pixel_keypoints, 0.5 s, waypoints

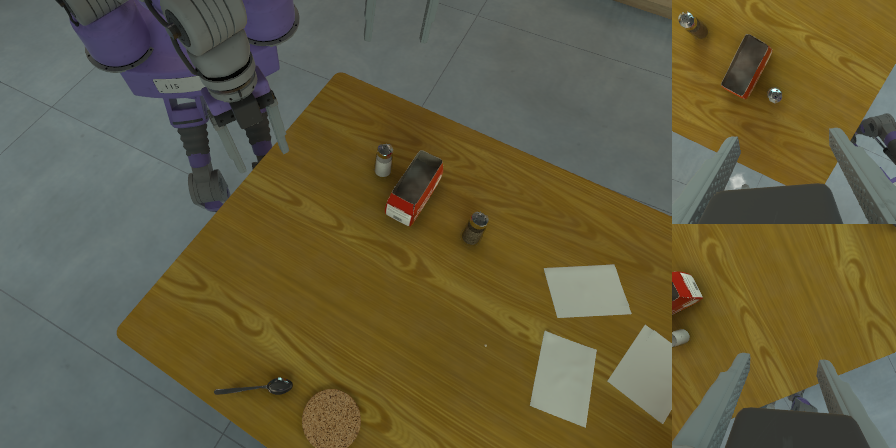R -113 -106 709, 13 52 84, -89 44 -14, 60. L 98 -308 752, -6 61 79, -100 -1 -7, 80. Camera 1608, -2 -48 -88

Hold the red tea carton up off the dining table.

R452300645494358622460406613 L609201584558298556614321541
